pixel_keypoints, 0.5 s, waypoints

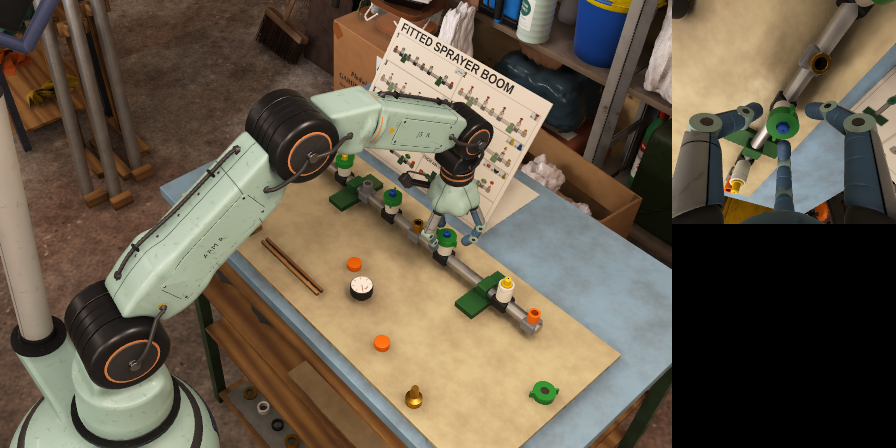R 212 21 1404, 0 70 71, 74 -48 47, 55, tips 0 -36 146, 31 18 146, -30 18 146. Base. Camera 1104, 0 -70 -71

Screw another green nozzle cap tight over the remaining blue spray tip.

R617446500601528501618502499t500509500i494497500m505497500
